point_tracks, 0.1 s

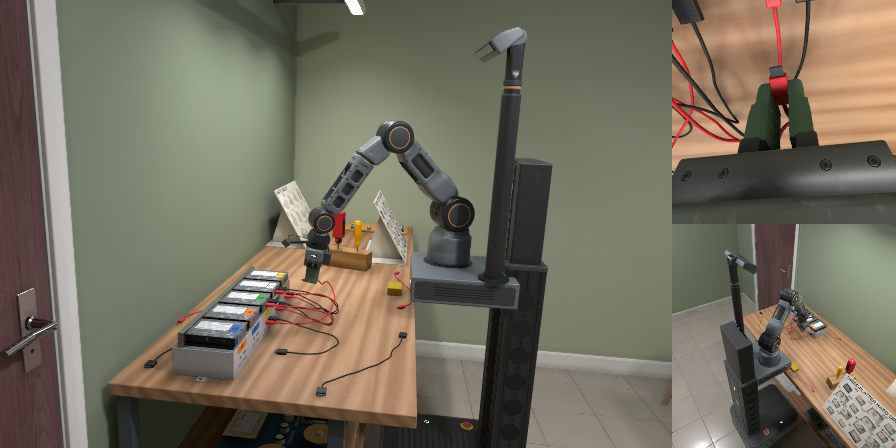R -76 170 1609, -17 96 22, 11 -20 97, 12. Base. Camera 598, 3 -98 -20
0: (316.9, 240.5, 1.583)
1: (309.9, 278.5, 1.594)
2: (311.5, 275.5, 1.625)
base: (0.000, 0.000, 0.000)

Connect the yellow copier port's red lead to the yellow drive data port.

0: (308.9, 242.6, 1.588)
1: (301.9, 279.8, 1.605)
2: (303.3, 277.9, 1.624)
